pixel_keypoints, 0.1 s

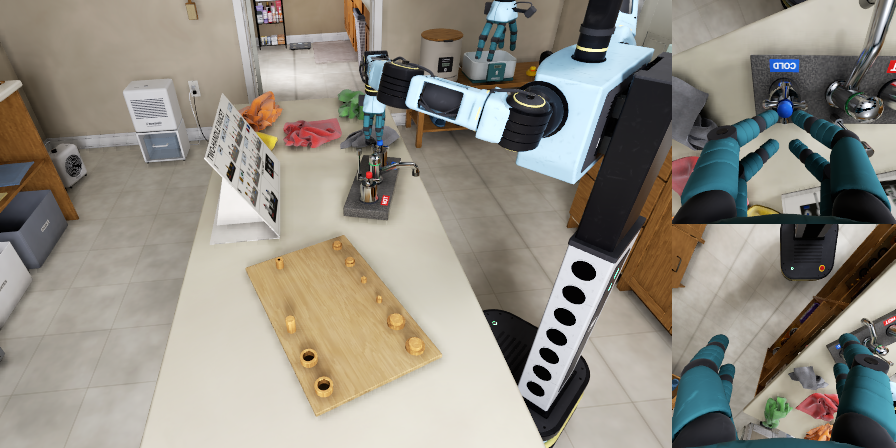R 467 -507 1295, 4 80 60, -70 45 -55, 112, tips 19 -66 131, 19 66 131, -19 66 131, -19 -66 131. L 120 -284 1400, 3 79 61, -23 60 -77, 13, tips 18 15 131, 19 -14 131, -19 -13 131, -19 13 131. Base. Camera 767, -4 -80 -61

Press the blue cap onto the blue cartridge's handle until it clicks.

R666173500669232500646248500 L538310500536369497538360503t500505500i500494500m500493500r500507500 B500500500
